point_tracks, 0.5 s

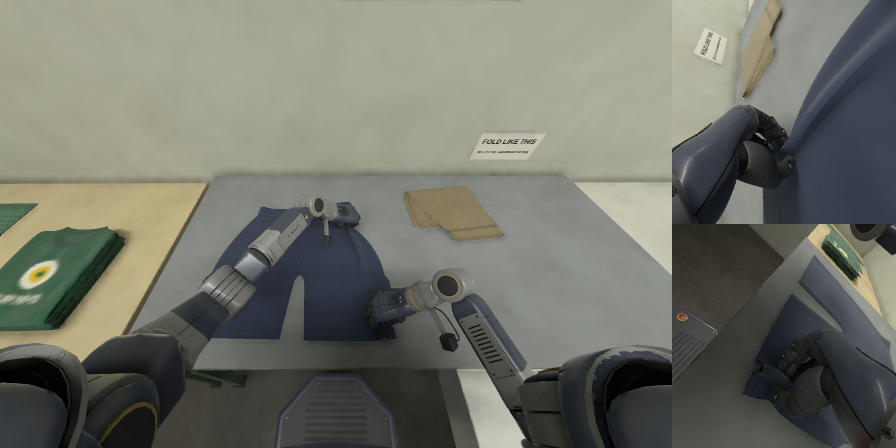R 126 268 610, -2 64 77, -100 -1 -2, 23, tips 15 29 124, 21 66 125, 4 68 125, -12 65 122, -28 67 109. L 36 7 829, -2 33 94, -98 20 -9, 14, tips 16 -38 122, 20 -67 125, 4 -68 125, -13 -65 122, -28 -68 109. Base. Head 0 50. Camera 1494, 0 -64 -76
0: (390.6, 305.4, 0.518)
1: (389.1, 321.3, 0.610)
2: (373.4, 321.3, 0.609)
3: (0.015, 0.029, 0.124)
4: (0.021, 0.066, 0.125)
5: (0.004, 0.068, 0.125)
6: (-0.012, 0.065, 0.122)
7: (-0.028, 0.067, 0.109)
10: (347.0, 212.8, 0.716)
11: (340.3, 225.9, 0.827)
12: (349.1, 224.1, 0.831)
13: (0.016, -0.038, 0.122)
14: (0.020, -0.067, 0.125)
15: (0.004, -0.068, 0.125)
16: (-0.013, -0.065, 0.122)
17: (-0.028, -0.068, 0.109)
base: (0.000, 0.000, 0.000)
head: (0.003, 0.870)

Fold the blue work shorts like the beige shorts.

0: (388.6, 305.8, 0.522)
1: (383.3, 321.6, 0.614)
2: (376.1, 321.6, 0.613)
3: (0.017, 0.051, 0.118)
4: (0.020, 0.054, 0.122)
5: (0.004, 0.060, 0.123)
6: (-0.012, 0.061, 0.122)
7: (-0.028, 0.064, 0.109)
10: (345.3, 214.3, 0.722)
11: (340.2, 227.0, 0.833)
12: (345.5, 225.9, 0.835)
13: (0.017, -0.050, 0.118)
14: (0.020, -0.055, 0.122)
15: (0.004, -0.062, 0.123)
16: (-0.013, -0.061, 0.122)
17: (-0.028, -0.063, 0.109)
